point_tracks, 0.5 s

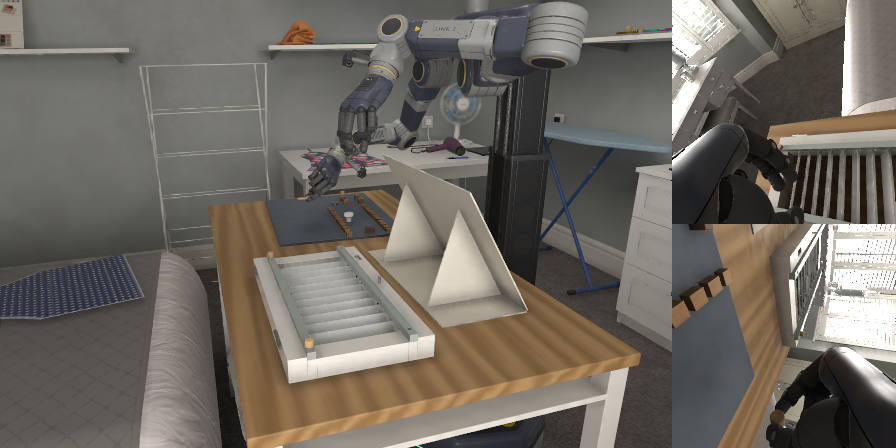R -79 -82 1474, -74 67 6, 20 31 -93, 2, tips 15 35 124, 16 61 126, 7 44 66, -10 42 59, -21 41 53. L 43 -153 985, 2 95 31, 63 -25 73, 21, tips 14 -29 124, 24 -65 126, 6 -65 125, -10 -40 66, -21 -39 60. Base. Camera 490, -2 -95 -31
0: (338.3, 168.6, 1.467)
1: (308.0, 194.8, 1.485)
2: (309.1, 196.7, 1.464)
3: (0.015, 0.035, 0.124)
4: (0.016, 0.061, 0.126)
5: (0.007, 0.044, 0.066)
6: (-0.010, 0.042, 0.059)
7: (-0.021, 0.041, 0.053)
10: (356.0, 84.2, 0.948)
11: (362.7, 145.1, 1.001)
12: (350.2, 148.0, 0.970)
13: (0.014, -0.029, 0.124)
14: (0.024, -0.065, 0.126)
15: (0.006, -0.065, 0.125)
16: (-0.010, -0.040, 0.066)
17: (-0.021, -0.039, 0.060)
base: (0.000, 0.000, 0.000)

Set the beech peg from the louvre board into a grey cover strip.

0: (334.3, 163.5, 1.411)
1: (311.6, 197.8, 1.438)
2: (311.9, 199.0, 1.419)
3: (0.016, 0.042, 0.122)
4: (0.016, 0.054, 0.124)
5: (0.006, 0.044, 0.066)
7: (-0.021, 0.040, 0.053)
10: (356.1, 84.2, 0.948)
11: (362.7, 145.1, 1.001)
12: (350.2, 148.0, 0.970)
13: (0.015, -0.029, 0.124)
